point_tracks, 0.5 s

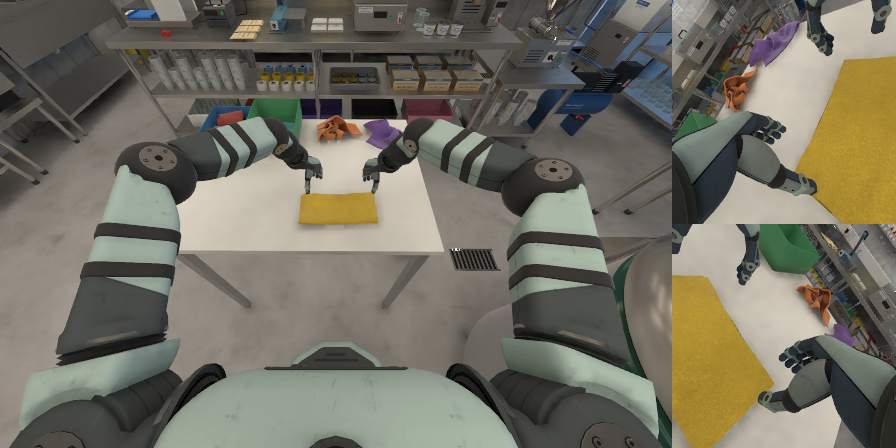R 110 -128 720, -6 66 75, -28 -73 63, 49, tips 13 10 105, 18 71 105, 3 72 105, -10 72 102. L -72 -133 726, 3 69 73, -38 68 -63, 73, tips 12 4 105, 17 -83 105, 4 -82 105, -10 -83 103. Base. Head 0 56. Camera 1411, 0 -55 -83
0: (376.3, 149.3, 0.631)
1: (373.3, 190.1, 0.698)
2: (365.2, 176.8, 0.742)
3: (0.013, 0.010, 0.105)
4: (0.018, 0.071, 0.105)
5: (0.003, 0.072, 0.105)
6: (-0.010, 0.072, 0.102)
10: (308.5, 147.4, 0.639)
11: (306.2, 190.4, 0.696)
12: (318.9, 174.1, 0.755)
13: (0.012, 0.004, 0.105)
14: (0.017, -0.083, 0.105)
15: (0.004, -0.082, 0.105)
16: (-0.010, -0.083, 0.103)
base: (0.000, 0.000, 0.000)
head: (0.000, 0.978)

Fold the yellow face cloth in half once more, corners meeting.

0: (382.9, 158.4, 0.595)
1: (379.2, 196.9, 0.679)
2: (369.4, 180.6, 0.713)
3: (0.013, 0.008, 0.105)
4: (0.018, 0.070, 0.105)
5: (0.003, 0.071, 0.105)
6: (-0.010, 0.071, 0.102)
10: (316.2, 151.1, 0.620)
11: (307.6, 191.1, 0.695)
12: (328.8, 175.8, 0.737)
13: (0.013, 0.005, 0.105)
14: (0.017, -0.084, 0.105)
15: (0.004, -0.084, 0.105)
16: (-0.010, -0.084, 0.103)
